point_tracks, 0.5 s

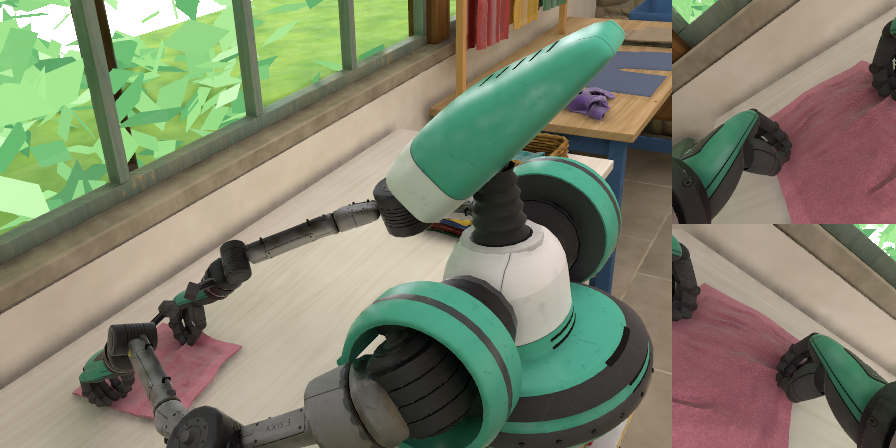R -291 231 1504, -4 93 37, -86 -22 46, 2, tips 16 44 120, 21 60 124, 4 62 124, -12 58 121, -27 61 110. L -387 307 1371, 9 81 58, 86 24 -46, 0, tips 15 -47 120, 21 -57 124, 4 -56 123, -13 -57 122, -28 -59 109. Base. Camera 880, -7 -89 -45
0: (187.0, 285.1, 1.460)
1: (192.9, 340.9, 1.499)
2: (184.4, 337.6, 1.509)
3: (0.016, 0.044, 0.120)
4: (0.021, 0.060, 0.124)
5: (0.004, 0.062, 0.124)
6: (-0.012, 0.058, 0.121)
7: (-0.027, 0.061, 0.110)
10: (103.9, 344.9, 1.301)
11: (125.8, 393.9, 1.366)
12: (117.8, 390.2, 1.375)
13: (0.015, -0.047, 0.120)
14: (0.021, -0.057, 0.124)
15: (0.004, -0.056, 0.123)
16: (-0.013, -0.057, 0.122)
17: (-0.028, -0.059, 0.109)
base: (0.000, 0.000, 0.000)

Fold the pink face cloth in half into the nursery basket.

0: (187.1, 285.8, 1.462)
1: (192.8, 341.5, 1.501)
2: (185.1, 338.5, 1.510)
3: (0.018, 0.061, 0.113)
4: (0.020, 0.046, 0.120)
5: (0.005, 0.053, 0.122)
6: (-0.012, 0.057, 0.121)
7: (-0.027, 0.059, 0.110)
10: (103.8, 345.7, 1.302)
11: (125.9, 394.6, 1.367)
12: (117.7, 390.9, 1.376)
13: (0.015, -0.044, 0.125)
14: (0.021, -0.049, 0.126)
15: (0.004, -0.052, 0.125)
16: (-0.013, -0.047, 0.122)
17: (-0.028, -0.049, 0.109)
